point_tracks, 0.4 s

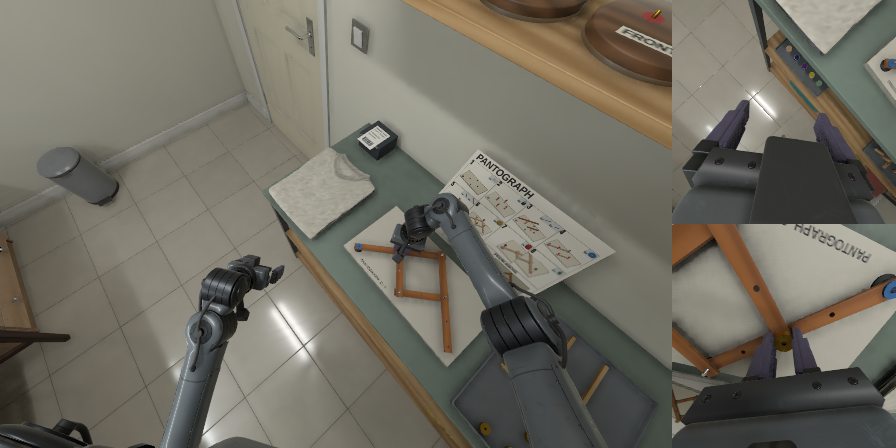R 220 84 855, 0 43 90, -93 -34 16, 25. L -207 121 721, 9 -4 100, 98 21 -8, 94. Base. Camera 860, 0 -43 -90
0: (409.5, 234.2, 0.747)
1: (406.6, 250.4, 0.851)
2: (393.6, 245.6, 0.859)
10: (243.5, 276.0, 0.601)
11: (281.5, 270.0, 0.716)
12: (243.4, 261.3, 0.725)
base: (0.000, 0.000, 0.000)

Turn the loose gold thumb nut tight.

0: (409.5, 234.2, 0.747)
1: (408.8, 251.2, 0.850)
2: (391.5, 244.7, 0.860)
10: (243.5, 276.0, 0.601)
11: (281.6, 270.1, 0.716)
12: (243.4, 261.3, 0.725)
